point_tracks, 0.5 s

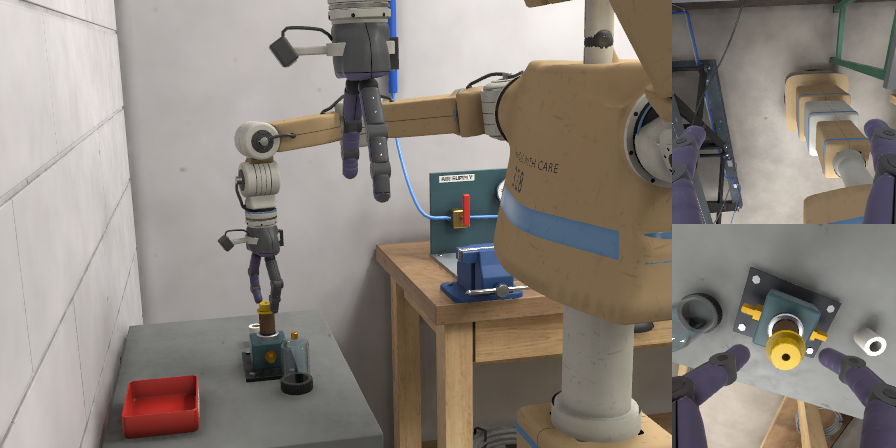R -134 146 1552, 4 98 21, -48 -16 86, 56, tips 0 -36 146, 0 37 147. L 28 -48 809, 4 98 21, -18 -20 96, 126, tips 0 75 146, 0 -74 147. Base. Camera 1457, -4 -98 -21
0: (261.5, 238.1, 1.528)
1: (273.2, 304.4, 1.519)
2: (257.1, 294.6, 1.585)
3: (0.000, -0.036, 0.146)
4: (0.000, 0.037, 0.147)
10: (359.6, 51.3, 0.784)
11: (349.2, 165.0, 0.880)
12: (380.5, 185.8, 0.739)
13: (0.000, 0.075, 0.146)
14: (0.000, -0.074, 0.147)
base: (0.000, 0.000, 0.000)

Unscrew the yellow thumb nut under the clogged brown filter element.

0: (261.3, 238.6, 1.528)
1: (271.0, 303.5, 1.528)
2: (258.8, 296.3, 1.577)
3: (0.000, -0.026, 0.146)
4: (0.000, 0.026, 0.147)
10: (359.7, 51.2, 0.784)
11: (349.1, 164.8, 0.880)
12: (380.5, 185.7, 0.739)
